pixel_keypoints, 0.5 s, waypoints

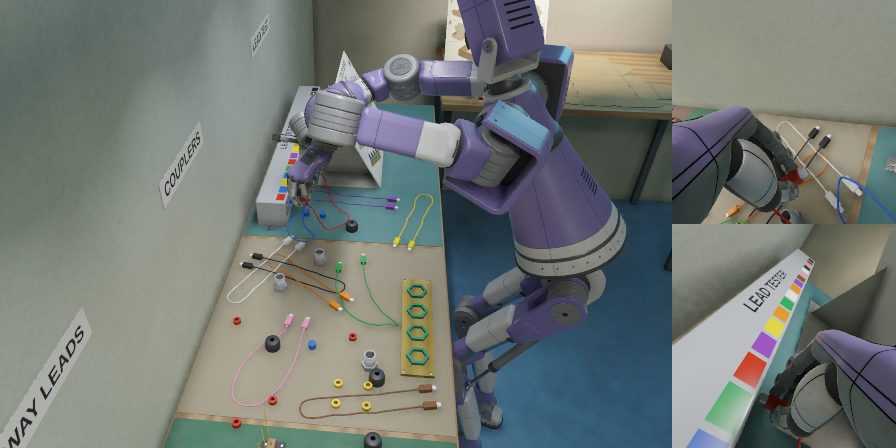R -80 -163 1721, 1 79 61, 14 -60 78, 8, tips 15 34 124, 24 56 125, 6 58 125, -10 43 55. L -81 -62 1419, 0 80 60, 72 -42 55, 8, tips 15 -35 124, 24 -58 125, 7 -58 125, -11 -43 56. Base. Camera 966, -1 -80 -60

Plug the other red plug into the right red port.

R468364500469420502470415498t504519493i497489496m499491496r500499500 L465398500470459498463463501t501481493i498510496m499510495r500500500 B500500500
